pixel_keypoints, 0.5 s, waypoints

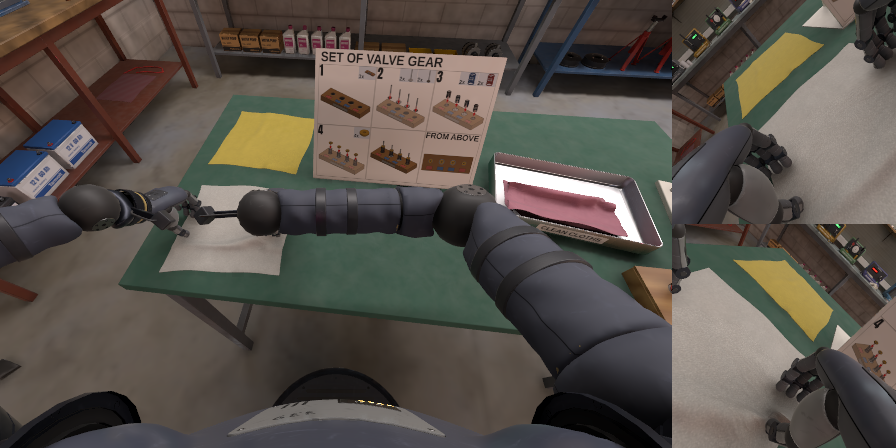R -139 -2 642, -1 53 85, -7 -85 53, 33, tips 15 22 124, 21 70 126, 4 71 125, -12 71 122, -28 73 109. L -342 -3 643, 1 54 84, -24 82 -52, 35, tips 15 -20 125, 21 -70 125, 4 -71 125, -12 -71 122, -28 -73 109. Base. Head 0 55. Camera 540, 0 -58 -82

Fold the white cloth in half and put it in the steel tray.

R431447515441505518442484508t501501500i500500500m500500500r500499500l500500500 L332441521353501522362480512t501493499i500500500m500500500r500501500l500500500 B500500500 E501500
